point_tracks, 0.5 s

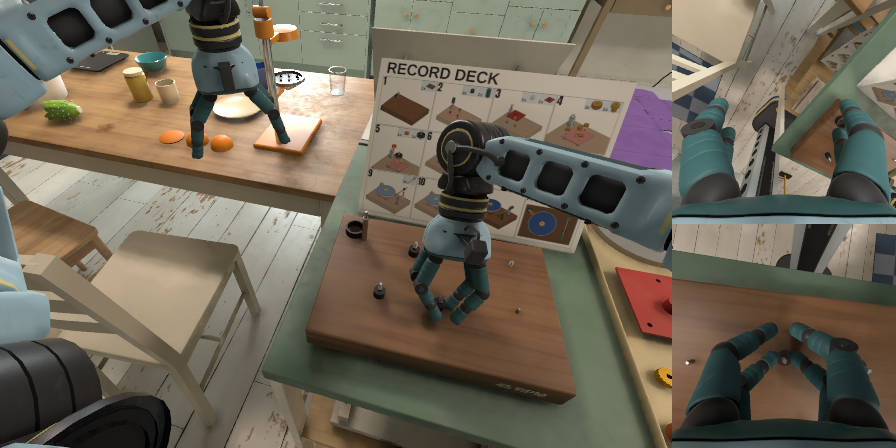R 153 117 472, -8 96 28, -99 -10 6, 11, tips 19 -14 131, 19 13 131, -19 15 131, -19 -14 131. L -151 -137 519, -1 70 72, 95 -22 23, 112, tips 19 66 131, 19 -66 131, -19 -66 131, -19 66 131. Base. Camera 492, 0 -70 -72
0: (457.7, 224.9, 0.438)
1: (453.4, 306.5, 0.471)
2: (431.3, 303.9, 0.473)
3: (0.019, -0.014, 0.131)
4: (0.019, 0.013, 0.131)
5: (-0.019, 0.015, 0.131)
6: (-0.019, -0.014, 0.131)
10: (220.8, 54.8, 0.433)
11: (280.5, 129.3, 0.534)
12: (195.4, 143.0, 0.504)
13: (0.019, 0.066, 0.131)
14: (0.019, -0.066, 0.131)
15: (-0.019, -0.066, 0.131)
16: (-0.019, 0.066, 0.131)
base: (0.000, 0.000, 0.000)

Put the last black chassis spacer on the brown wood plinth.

0: (457.7, 224.9, 0.438)
1: (462.9, 307.5, 0.470)
2: (421.7, 302.8, 0.473)
3: (0.019, -0.028, 0.131)
4: (0.019, 0.028, 0.131)
5: (-0.019, 0.022, 0.129)
6: (-0.019, -0.022, 0.128)
10: (220.7, 54.8, 0.433)
11: (280.4, 129.3, 0.534)
12: (195.3, 143.0, 0.504)
